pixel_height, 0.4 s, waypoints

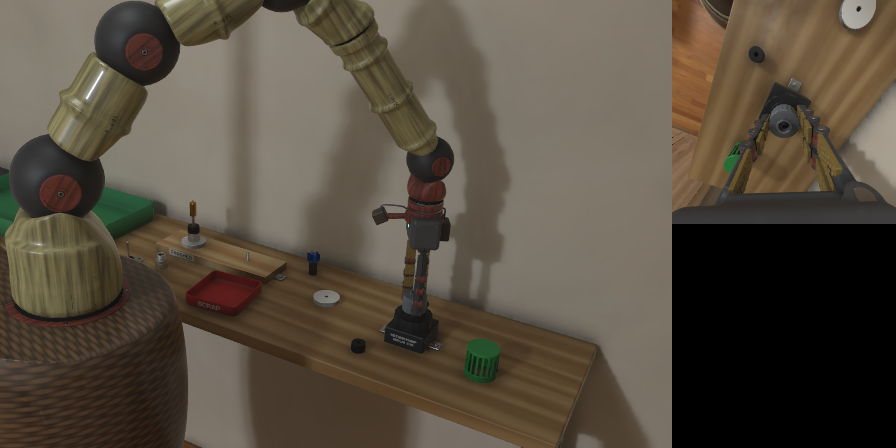R 187 702 1232, 1 100 0, 0 0 100, 43. Camera 792, 2 41 91, 100 -5 0

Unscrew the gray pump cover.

R414296093499399501487
